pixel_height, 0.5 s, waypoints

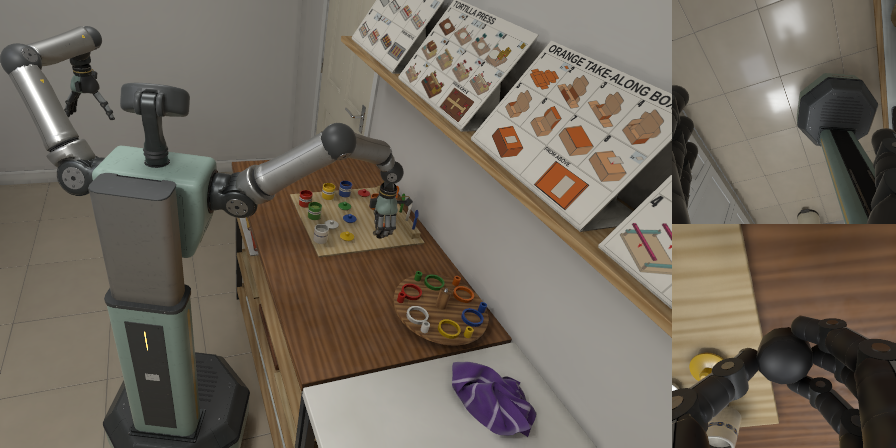R 276 977 1363, 1 100 -1, 28 -2 -96, 34, tips 0 -26 145, 23 14 147, 0 26 146, -23 8 146. L -819 785 1653, 0 100 0, 100 0 -6, 126, tips 0 76 145, 23 -74 147, 0 -74 147, -23 -74 147. Base. Camera 1104, 7 58 81, 99 -12 0

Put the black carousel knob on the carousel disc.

R419255147499481499485t500510497i500494498m500495499r500496498 L090112319500500500500 B500500500
